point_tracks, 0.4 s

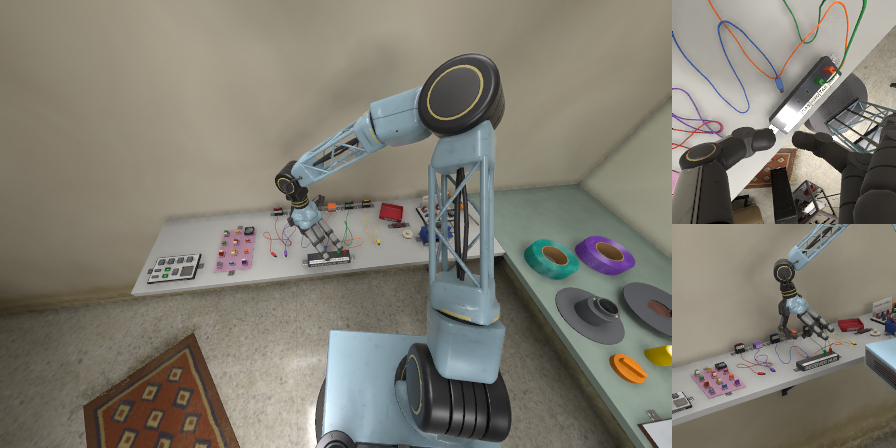R -93 57 874, 14 71 69, 70 42 -58, 19, tips 0 -22 158, 30 125 157, 0 20 160, -30 118 162. Camera 831, 0 -64 -77
0: (303.9, 215.0, 0.791)
1: (308.1, 235.4, 0.885)
2: (314.5, 240.0, 0.863)
3: (0.000, -0.022, 0.158)
4: (0.030, 0.125, 0.157)
5: (0.000, 0.020, 0.160)
6: (-0.030, 0.118, 0.162)

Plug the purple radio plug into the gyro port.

0: (289.4, 213.3, 0.808)
1: (293.2, 235.7, 0.894)
2: (301.1, 238.2, 0.877)
3: (0.000, -0.023, 0.158)
5: (0.000, 0.019, 0.161)
6: (-0.030, 0.124, 0.157)
